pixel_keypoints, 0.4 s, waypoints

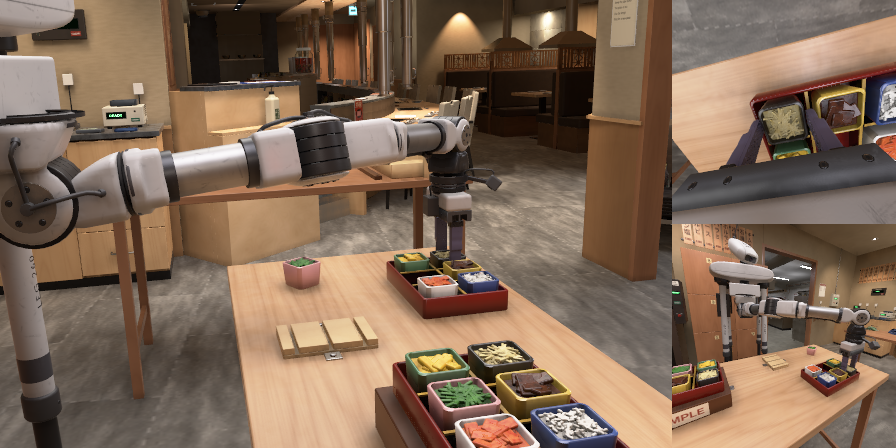R 211 55 1233, 3 97 23, 20 22 -95, 61. Base. Camera 405, -3 -97 -24

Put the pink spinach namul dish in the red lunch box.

R603426494596512500614530489 B500501500
